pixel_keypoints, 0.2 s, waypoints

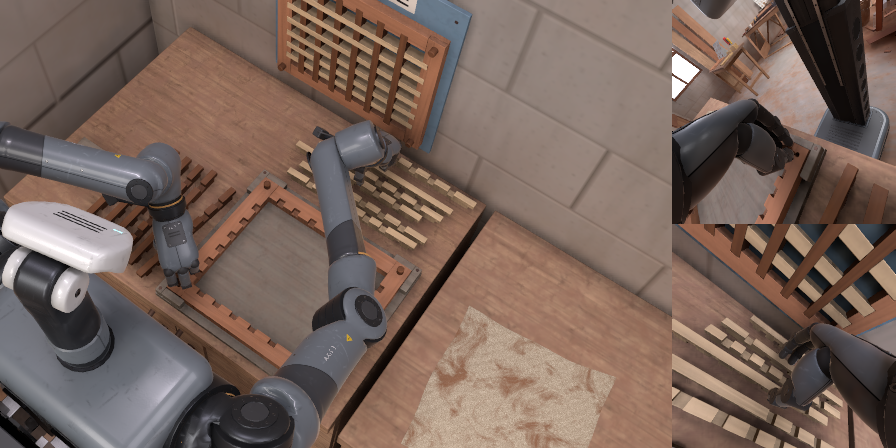R 69 -112 1603, -11 54 83, 57 -65 50, 50, tips 17 13 123, 27 80 125, 6 80 125, -13 40 66. L -293 91 1438, -7 49 87, -36 -83 43, 2, tips 17 -38 122, 24 -56 124, 6 -56 125, -13 -42 57. Base. Camera 2264, 7 -48 -87

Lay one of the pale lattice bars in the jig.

R542360500524431501541402499t500500500i500500500r500500499 L333528501339568500342579501t505469484i498519491m500520488r500501501 B500500500
